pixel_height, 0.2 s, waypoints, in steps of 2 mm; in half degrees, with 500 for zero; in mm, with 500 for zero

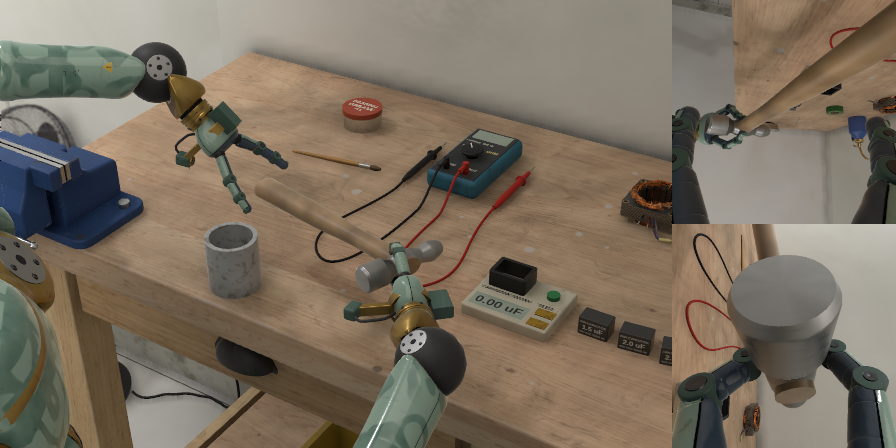R 39 676 979, -15 2 99, -2 -100 2, 11, tips 0 -10 95, 0 12 96. L -105 646 1101, 66 71 -25, 38 -2 93, 83, tips 0 50 96, 0 -49 97. Camera 1691, -2 54 84, 100 3 0

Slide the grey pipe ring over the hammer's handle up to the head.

R407266508501499502489t500528478i500462463 L222196509499472499500t500500500i500500500
